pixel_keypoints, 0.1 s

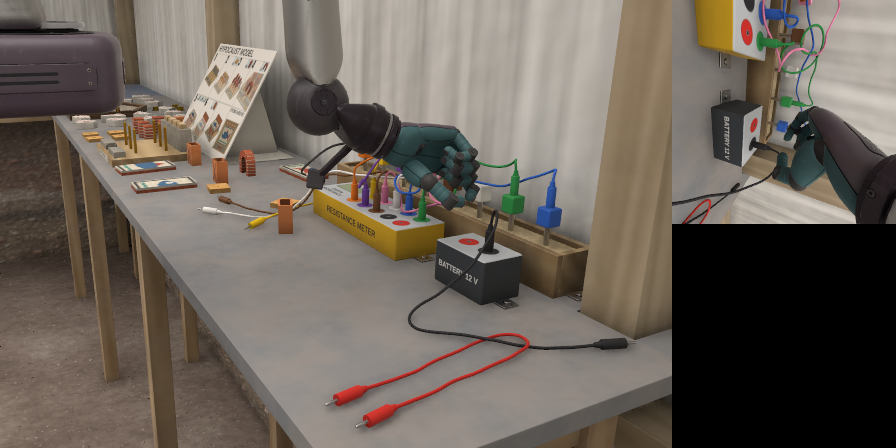R 176 -26 838, 69 68 -26, 55 -26 79, 10, tips 16 29 106, 18 64 108, 7 44 67, -10 42 59, -21 40 53. Base. Camera 352, 1 -95 -31

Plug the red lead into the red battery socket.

R559344414625454442629442453t500500500i500501500m500500506r500500504l500499503 B500500500
